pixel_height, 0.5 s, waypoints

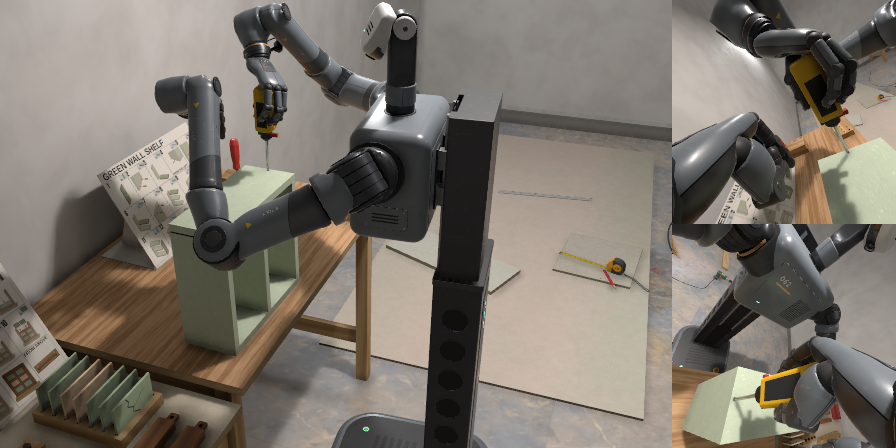R -175 629 1677, -23 96 -15, 63 3 -78, 38, tips 8 19 122, 26 69 124, 6 77 124, -14 65 121. L -290 660 1644, 14 95 28, -15 30 -94, 0, tips 23 -44 81, 23 -47 124, 6 -44 75, -13 -40 67. Base. Camera 1092, -1 48 88, 100 1 0

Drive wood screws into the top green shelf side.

R264113468500503500486t516556472i497466486m500480494r500499499 L217134430499500500500t500499500i500500500m500500500r500500500 B500500500
